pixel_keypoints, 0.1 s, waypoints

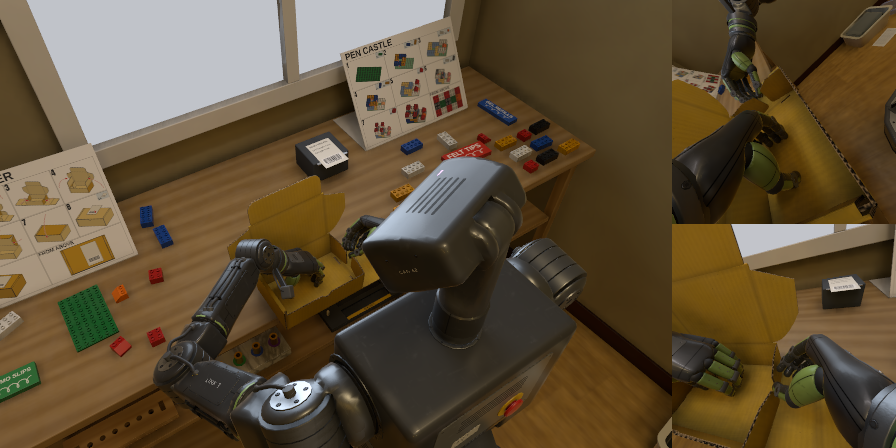R 35 63 1345, -67 69 26, -45 -66 60, 15, tips 15 32 124, 21 62 125, 4 62 125, -12 63 122, -28 64 109. L -78 154 1308, -3 63 78, -84 41 -36, 54, tips 16 -11 124, 21 -80 125, 4 -81 125, -13 -81 122, -27 -84 109. Base. Camera 1082, 0 -68 -73

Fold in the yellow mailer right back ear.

R540492493509548495503533496t500500500i500501500r500500500l500500500 L466554504455607505479588503t500498500i500499500m500501500r500500500 B501499500
